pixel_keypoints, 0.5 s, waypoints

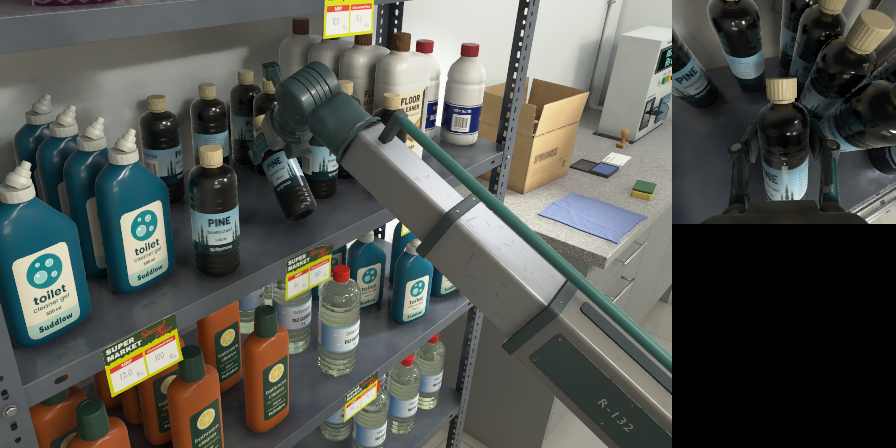R -108 -127 1056, -31 23 92, 88 -30 37, 56. Base. Camera 1756, 3 -89 -46

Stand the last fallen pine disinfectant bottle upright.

R469372465427383470464371467 B500499500
